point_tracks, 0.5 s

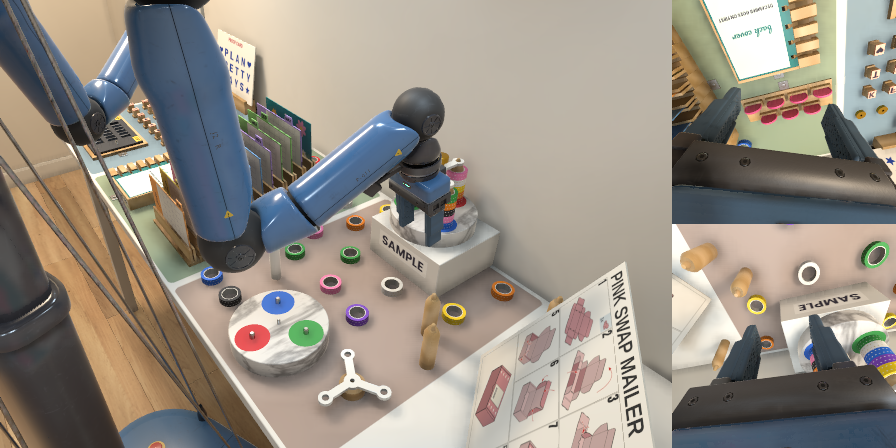R 144 6 881, 12 73 67, -58 -49 65, 56. L -408 -292 1295, 1 76 65, -23 -63 74, 94. Base. Camera 1573, 1 -81 -58
0: (417.8, 170.8, 0.801)
1: (434.0, 237.7, 0.857)
2: (403.8, 215.8, 0.906)
10: (163.4, 62.7, 1.217)
11: (174.6, 98.1, 1.337)
12: (174.3, 119.0, 1.253)
base: (0.000, 0.000, 0.000)

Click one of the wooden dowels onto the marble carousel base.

0: (441.5, 229.3, 0.753)
1: (447.0, 303.7, 0.796)
2: (419.8, 274.4, 0.852)
10: (163.5, 62.8, 1.217)
11: (174.6, 98.1, 1.337)
12: (174.3, 119.0, 1.253)
